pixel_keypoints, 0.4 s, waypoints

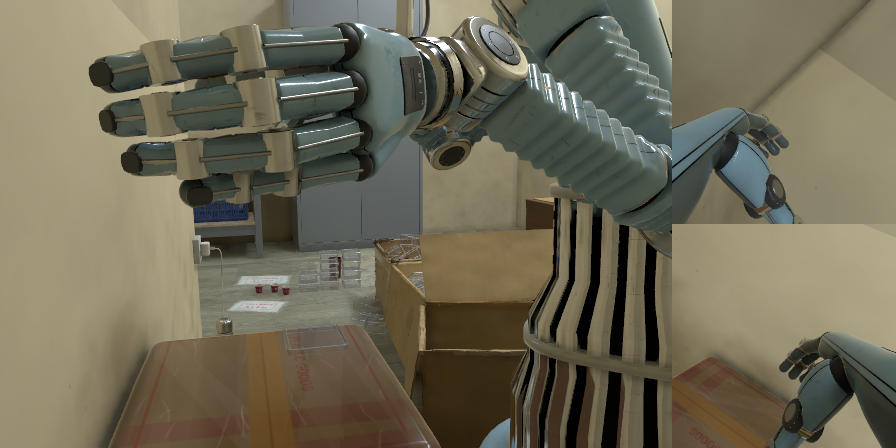R -25 -97 801, 14 99 -8, -94 10 -34, 108, tips 16 23 126, 25 155 127, 6 155 127, -11 156 122, -28 156 103. L -81 -72 282, -99 11 7, 4 -27 96, 108, tips 16 -23 126, 25 -155 127, 7 -155 127, -11 -156 122, -28 -156 103. Camera 795, -3 -99 -17

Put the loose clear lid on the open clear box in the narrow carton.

R474387519522492519446505520t500500500i500500500m500500500r500500500l500500500 L569523558388510546319630571
